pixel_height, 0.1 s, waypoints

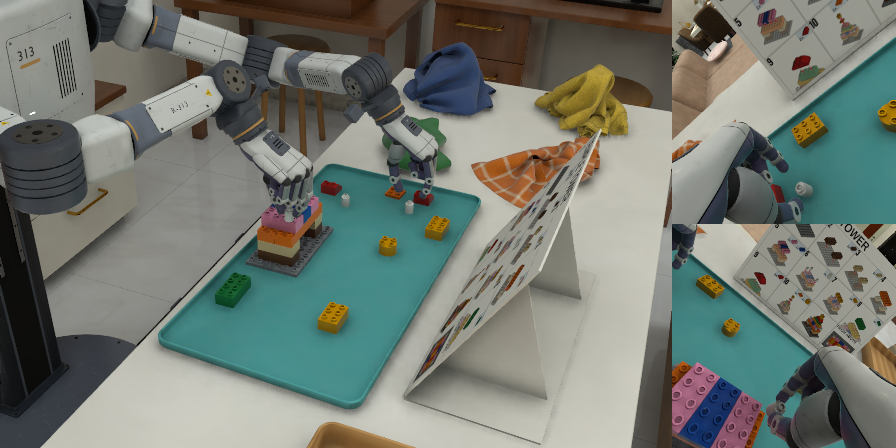R -64 679 1126, 0 100 0, 92 0 -38, 3, tips 16 34 124, 16 60 125, 7 44 63, -10 41 57, -22 41 52. L 153 746 1315, 0 100 0, -90 0 43, 18, tips 15 -24 124, 15 -71 126, 6 -43 74, -10 -40 66, -22 -39 60. Camera 800, 1 53 85, 100 -2 0

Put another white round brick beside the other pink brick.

R288208121500500500497t501511496i502489497m500501499r500500500l501499501 L410188053500500500501t500501501i500500500m500500500r500500500l500500500
